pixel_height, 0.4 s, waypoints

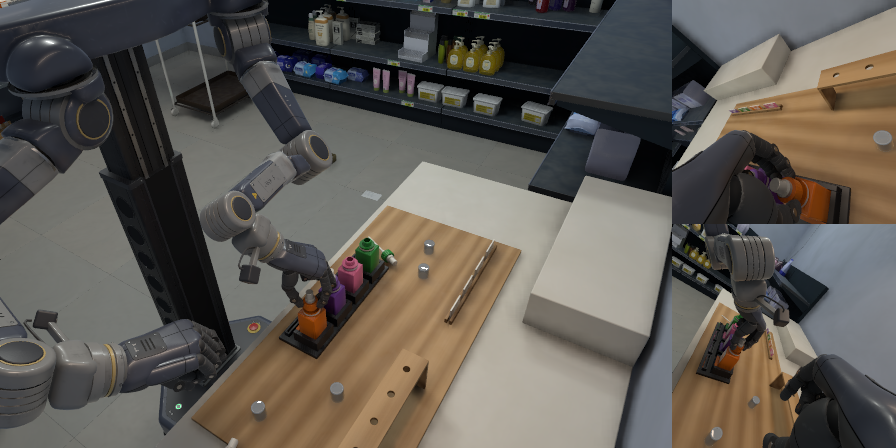R -213 574 405, 27 94 21, 75 -34 56, 25, tips 15 19 125, 15 74 126, 6 44 74, -10 40 66, -22 39 59. L -83 683 625, 0 100 1, -99 0 -15, 20, tips 15 -29 124, 24 -64 125, 6 -64 125, -10 -40 64, -21 -39 58. Base. Camera 803, -3 63 78, 100 5 0

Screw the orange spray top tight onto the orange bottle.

R202368229500500500499t500500500i500500500m500500500r500500500l501500499 L309299119500556500485t501483494i499511497m500507497r500500495l501500497 B500500500
